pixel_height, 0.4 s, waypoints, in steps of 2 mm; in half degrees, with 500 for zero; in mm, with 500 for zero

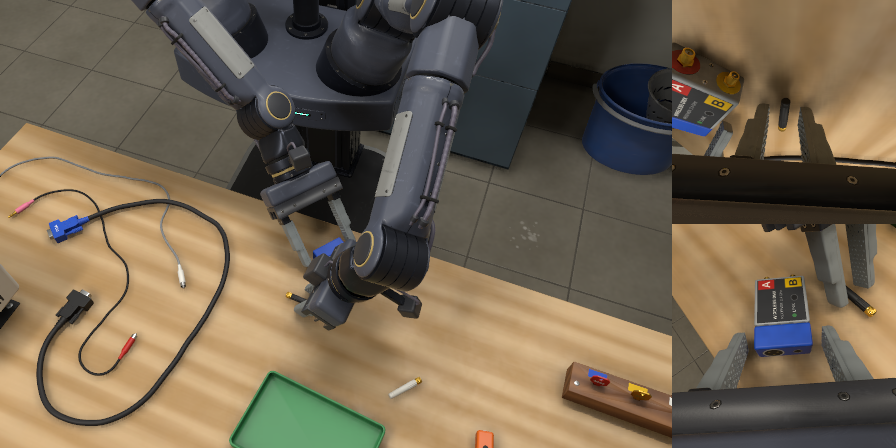R -8 786 501, 41 63 -66, -85 0 -53, 68. L -34 788 412, -46 86 20, -41 0 -91, 26. Camera 1605, 1 82 57, 100 -1 0

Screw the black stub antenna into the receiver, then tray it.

R326246410500499500445 L308298408500500500474
